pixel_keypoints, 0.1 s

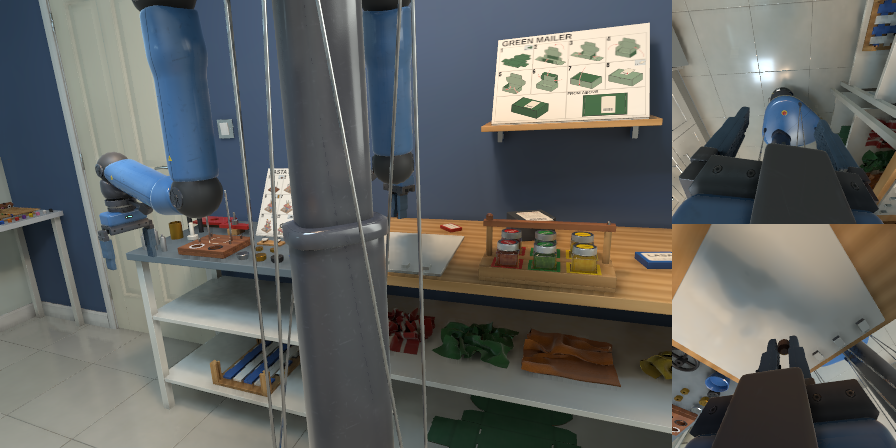R 197 -32 1436, 7 96 27, 52 19 -83, 17. L -504 84 1144, 7 96 26, 62 -25 74, 94. Base. Camera 1284, -7 -96 -26

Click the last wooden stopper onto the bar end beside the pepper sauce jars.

R577417478574474476581477481 L287479500
